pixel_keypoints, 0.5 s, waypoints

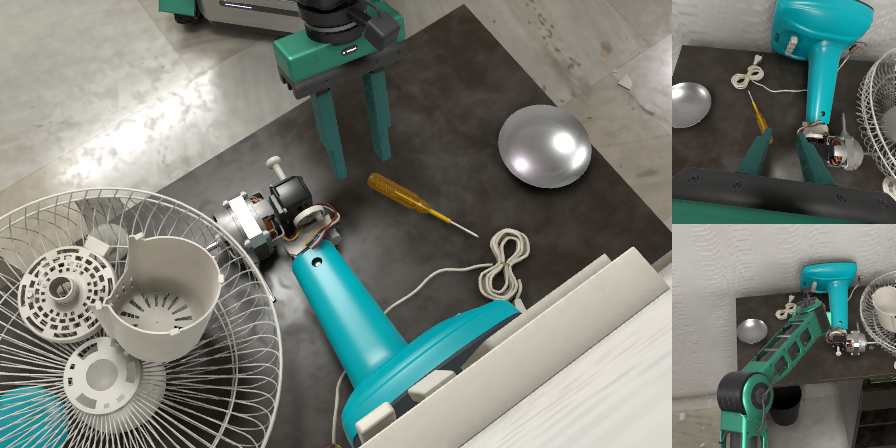R 27 -79 874, 16 72 68, -89 40 -21, 46. Camera 901, 0 -35 -94

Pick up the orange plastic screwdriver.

R521296518565369531541422529
